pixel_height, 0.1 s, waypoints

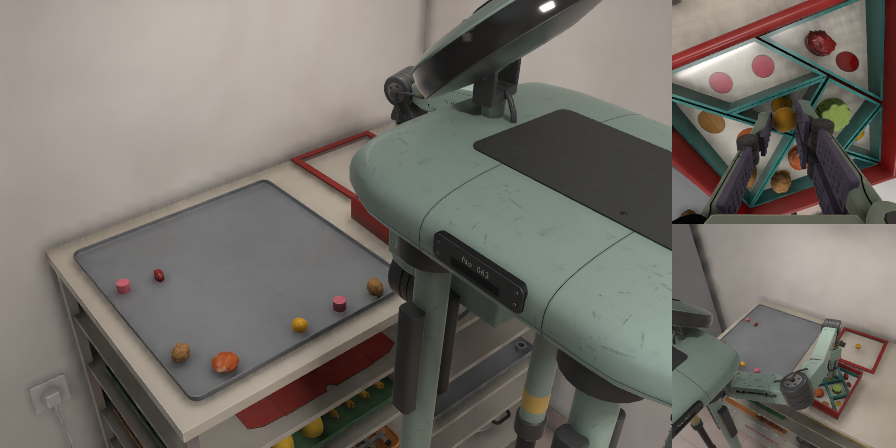R 177 801 1328, 16 99 -6, 95 -14 27, 25. Base. Camera 868, 0 55 83, 100 1 0

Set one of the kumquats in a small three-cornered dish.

R418193062500500500498 B500500500
